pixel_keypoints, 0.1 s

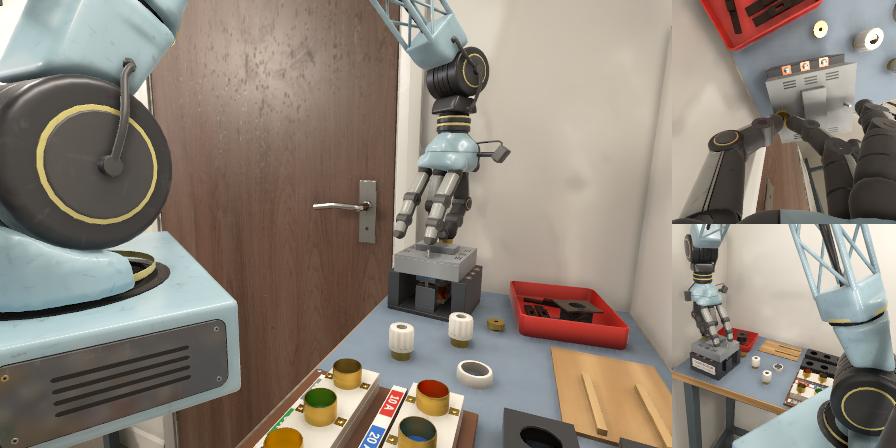R 212 7 707, -2 99 15, -73 8 -68, 2, tips 0 -13 175, 30 100 174, 0 13 178, -30 105 171. Camera 264, 0 -99 -17

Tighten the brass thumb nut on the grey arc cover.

R613413502615506511602509495t500487501i500519488m500510500r500517487
